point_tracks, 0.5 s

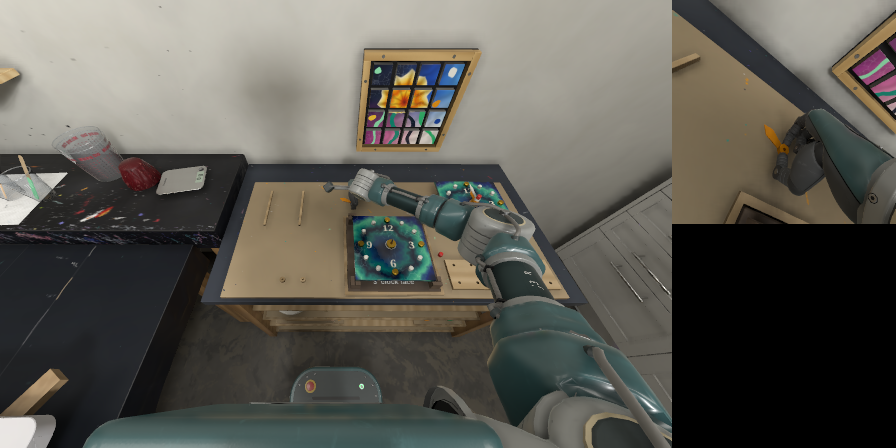R 63 -78 837, -1 58 81, 0 -81 58, 3, tips 18 33 106, 18 59 108, 6 43 68, -10 40 60, -21 40 55. Base. Head 0 54. Camera 1441, 0 -59 -81
0: (354.3, 178.2, 0.739)
1: (351.9, 204.5, 0.830)
2: (351.6, 199.8, 0.843)
3: (0.018, 0.033, 0.106)
4: (0.018, 0.059, 0.108)
5: (0.006, 0.043, 0.068)
6: (-0.010, 0.040, 0.060)
7: (-0.021, 0.040, 0.055)
base: (0.000, 0.000, 0.000)
head: (0.002, 0.942)

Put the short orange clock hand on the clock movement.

0: (354.4, 176.0, 0.730)
1: (352.1, 202.4, 0.822)
2: (351.9, 198.4, 0.834)
3: (0.018, 0.039, 0.103)
4: (0.020, 0.051, 0.104)
5: (0.006, 0.043, 0.065)
6: (-0.010, 0.041, 0.058)
7: (-0.021, 0.040, 0.052)
head: (0.001, 0.941)
